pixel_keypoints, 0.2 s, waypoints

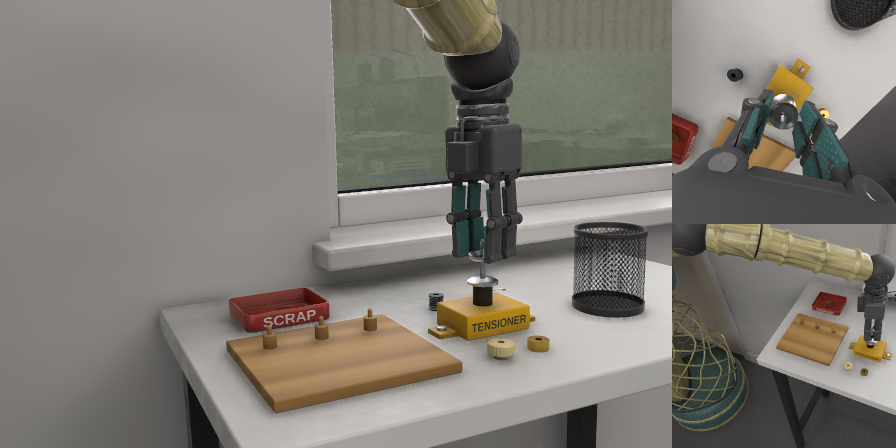R 186 24 843, 5 98 18, 63 11 -77, 37. Base. Camera 1222, -4 -98 -18

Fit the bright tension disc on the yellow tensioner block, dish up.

R656351471640496470675502473 B500500500
